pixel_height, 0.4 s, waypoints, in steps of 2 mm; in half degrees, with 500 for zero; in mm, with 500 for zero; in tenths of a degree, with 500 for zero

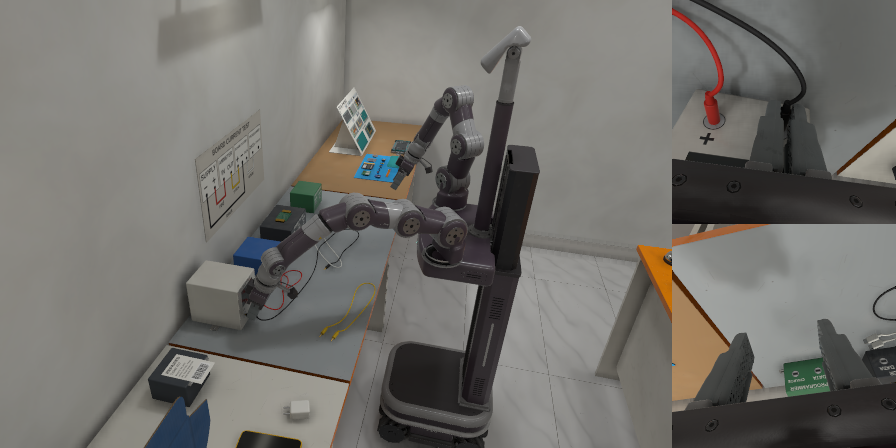R 269 909 1924, -41 90 11, -25 0 -97, 60. L -239 1019 1200, -35 93 9, -24 0 -97, 9. Base. Camera 1869, 1 50 87, 100 -2 0

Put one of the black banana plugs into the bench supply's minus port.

R395182480500500500500 L248311425500500501491 B500500500
